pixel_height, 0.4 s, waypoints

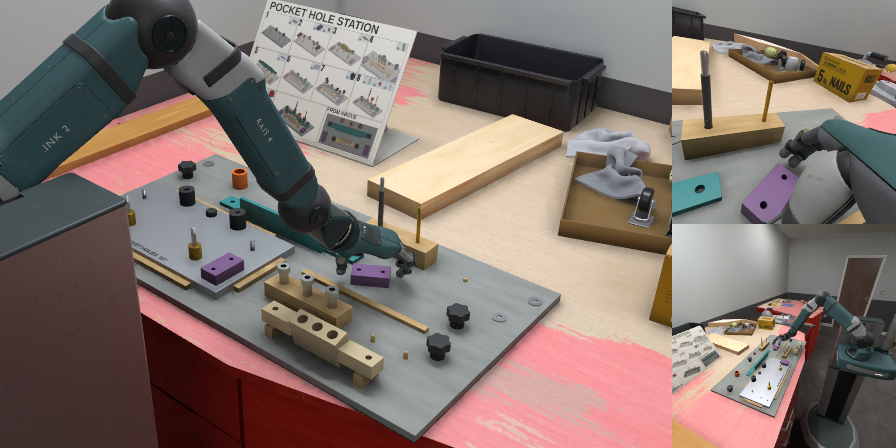R 68 737 1131, -4 89 45, 100 0 8, 83, tips 15 -2 124, 24 96 125, 6 95 126. Base. Camera 779, 1 50 87, 100 -1 0

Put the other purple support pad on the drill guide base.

R370271032500500500491t500504500i500497500m500497499 B500500500
